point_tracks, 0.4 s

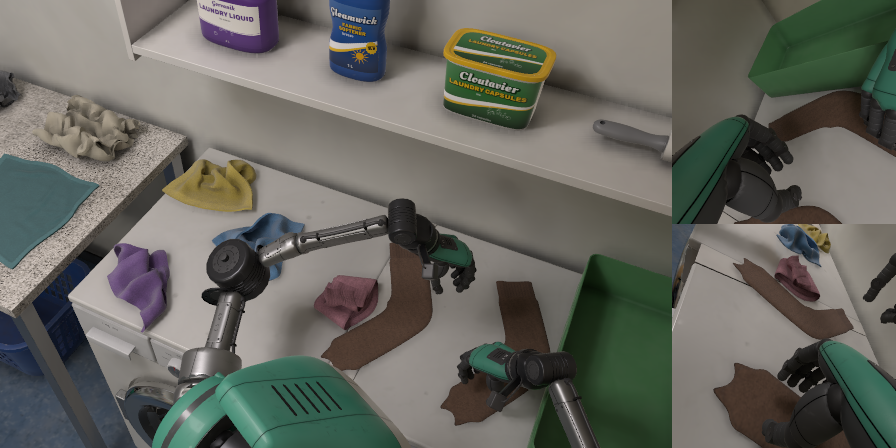R 272 313 1312, -1 68 73, -61 -58 54, 47, tips 15 16 124, 21 77 126, 4 78 125, -12 78 121, -27 80 109. L 222 123 1349, 1 69 72, -97 18 -16, 24, tips 15 -27 124, 21 -66 125, 4 -67 125, -12 -67 122, -27 -69 110. Base. Camera 2066, 0 -69 -72
0: (488.7, 353.1, 1.225)
1: (490.6, 400.1, 1.294)
2: (465.4, 375.2, 1.330)
3: (0.015, 0.016, 0.124)
4: (0.021, 0.077, 0.126)
5: (0.004, 0.078, 0.125)
6: (-0.012, 0.078, 0.121)
7: (-0.027, 0.080, 0.109)
10: (455.7, 244.6, 1.263)
11: (437.7, 288.0, 1.346)
12: (459.1, 283.6, 1.353)
13: (0.015, -0.027, 0.124)
14: (0.021, -0.066, 0.125)
15: (0.004, -0.067, 0.125)
16: (-0.012, -0.067, 0.122)
17: (-0.027, -0.069, 0.110)
base: (0.000, 0.000, 0.000)

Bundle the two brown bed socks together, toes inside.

0: (488.6, 353.4, 1.226)
1: (488.3, 398.2, 1.298)
2: (467.5, 377.6, 1.328)
3: (0.015, 0.019, 0.124)
4: (0.021, 0.075, 0.125)
5: (0.004, 0.075, 0.125)
6: (-0.012, 0.076, 0.121)
7: (-0.027, 0.078, 0.109)
10: (473.1, 244.5, 1.283)
11: (450.2, 287.9, 1.365)
12: (479.4, 282.3, 1.374)
13: (0.015, -0.019, 0.124)
14: (0.021, -0.075, 0.125)
15: (0.004, -0.076, 0.125)
16: (-0.012, -0.076, 0.122)
17: (-0.027, -0.077, 0.110)
